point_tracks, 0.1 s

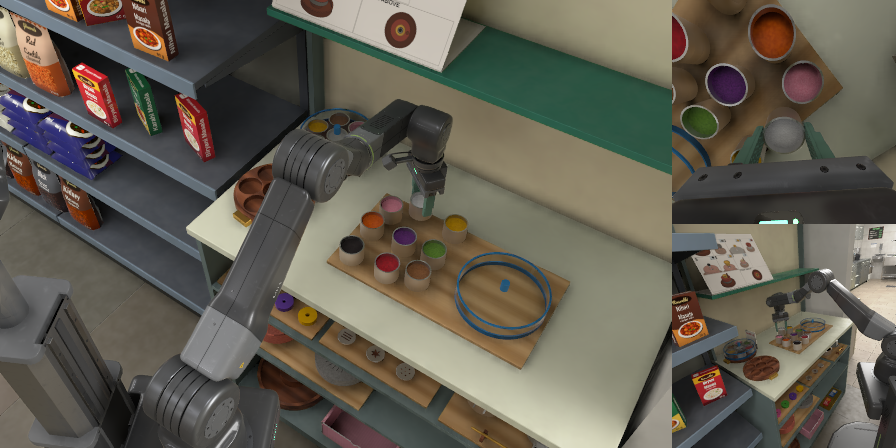R 199 -52 1534, 1 65 76, -29 -72 63, 55. Base. Camera 1200, 0 -66 -75
0: (425.6, 163.1, 1.443)
1: (426.9, 211.9, 1.510)
2: (414.8, 189.2, 1.558)
base: (0.000, 0.000, 0.000)

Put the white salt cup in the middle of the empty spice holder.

0: (423.4, 152.8, 1.423)
1: (424.3, 202.0, 1.492)
2: (412.9, 180.8, 1.536)
